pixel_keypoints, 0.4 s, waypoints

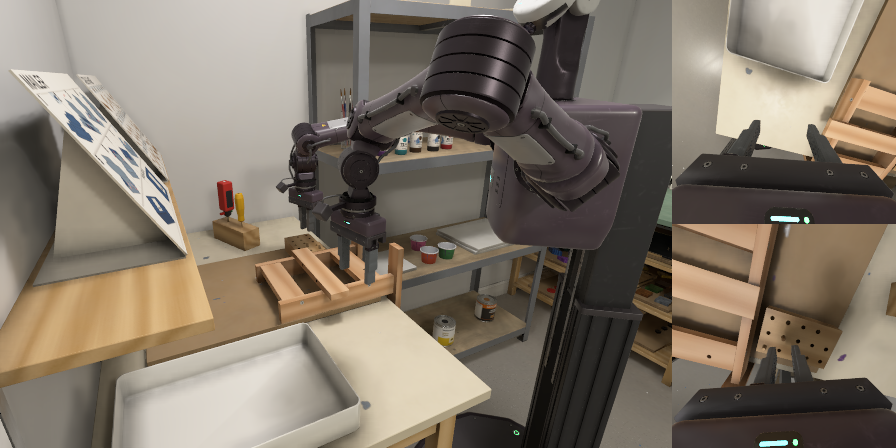R -93 7 1212, 1 93 36, -74 -24 63, 21. L 41 91 756, 1 93 36, -61 -28 74, 66. Base. Camera 574, -1 -93 -36

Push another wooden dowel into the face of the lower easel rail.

R469472514 L520482500 B500500500
